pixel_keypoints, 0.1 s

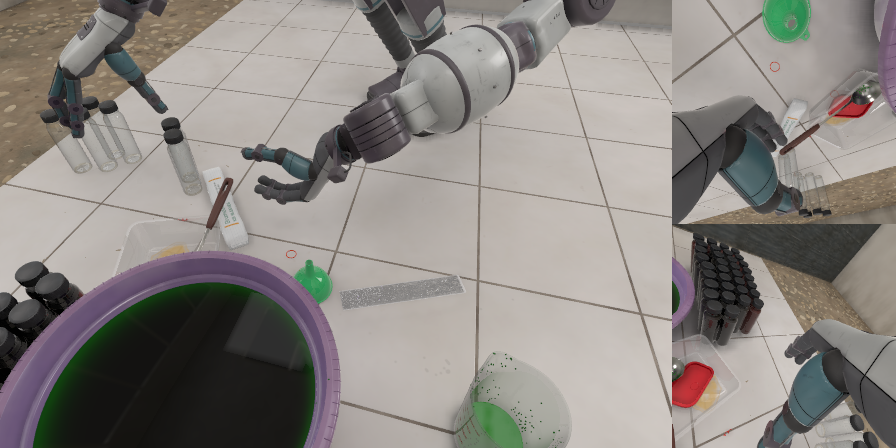R -392 -195 688, 1 68 73, -87 37 -34, 119, tips 21 -14 152, 30 130 154, 6 130 155. L -145 -98 717, -96 -15 21, -10 -55 -83, 70, tips 21 -13 153, 30 -103 154, 6 -103 154. Camera 650, -1 -68 -73

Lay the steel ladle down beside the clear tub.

done
